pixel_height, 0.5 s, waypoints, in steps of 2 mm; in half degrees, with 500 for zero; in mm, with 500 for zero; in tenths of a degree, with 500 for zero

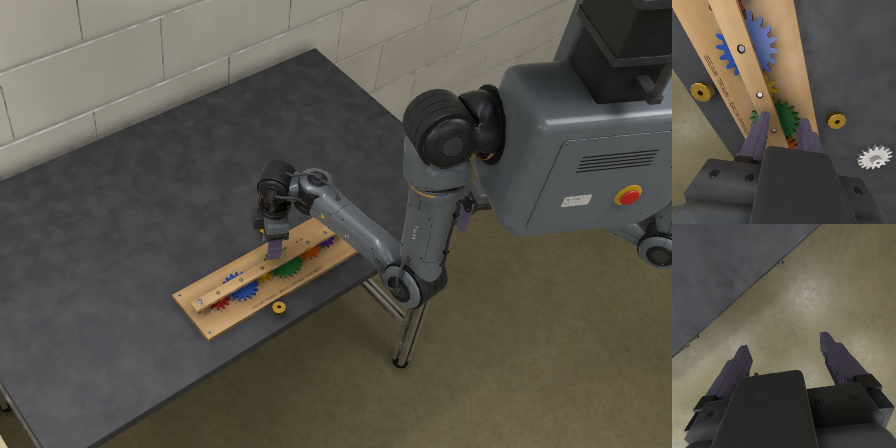R 497 1404 1242, 0 100 0, 97 0 23, 94. L 14 1433 1154, 0 100 0, -23 0 97, 40. Base. Camera 2342, 8 76 65, 99 -11 0

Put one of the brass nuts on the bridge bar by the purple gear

R482221470500500500500 L266221446501608500500 B500500500
